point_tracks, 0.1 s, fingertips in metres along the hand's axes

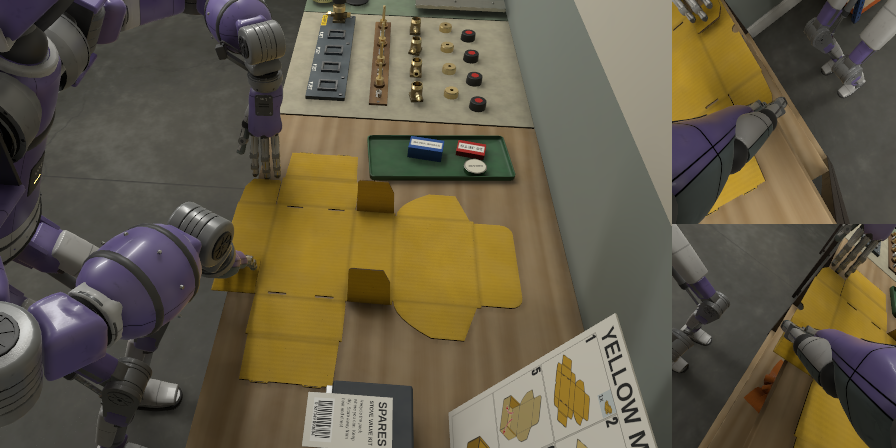R -187 136 965, -3 88 47, 11 -46 88, 30, tips 55 104 74, 27 144 97, 4 154 101, -18 145 97. L -147 -195 1253, 3 15 99, 4 -99 15, 26, tips 55 -104 75, 27 -143 96, 5 -146 109, -18 -145 97. Base. Camera 813, 1 -70 -71
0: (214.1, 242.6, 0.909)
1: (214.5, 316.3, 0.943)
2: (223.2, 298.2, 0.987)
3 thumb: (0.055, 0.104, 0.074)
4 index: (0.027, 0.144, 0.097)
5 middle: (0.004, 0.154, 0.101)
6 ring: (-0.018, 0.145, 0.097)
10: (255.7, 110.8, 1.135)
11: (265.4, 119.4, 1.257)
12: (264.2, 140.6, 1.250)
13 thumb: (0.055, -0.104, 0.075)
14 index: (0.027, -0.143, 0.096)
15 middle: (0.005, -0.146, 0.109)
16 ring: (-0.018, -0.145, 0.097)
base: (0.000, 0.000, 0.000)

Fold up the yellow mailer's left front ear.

0: (216.2, 246.0, 0.917)
1: (215.6, 318.1, 0.951)
2: (221.7, 306.3, 0.983)
4 index: (0.027, 0.143, 0.097)
5 middle: (0.003, 0.138, 0.116)
10: (255.8, 113.6, 1.135)
11: (265.4, 120.0, 1.257)
12: (263.9, 143.5, 1.251)
14 index: (0.027, -0.144, 0.097)
15 middle: (0.004, -0.156, 0.099)
16 ring: (-0.018, -0.144, 0.098)
